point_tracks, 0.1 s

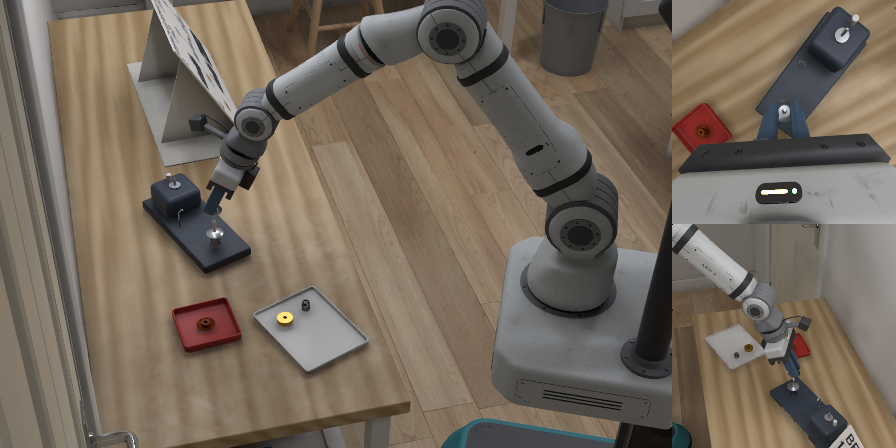R -221 -37 2006, -42 65 64, 21 -61 76, 15. Camera 1356, 1 -78 -63
0: (235.7, 156.5, 1.929)
1: (208.7, 208.3, 1.993)
2: (214.4, 196.7, 2.019)

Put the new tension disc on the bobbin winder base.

0: (235.7, 161.1, 1.936)
1: (209.3, 211.6, 2.001)
2: (214.1, 202.1, 2.023)
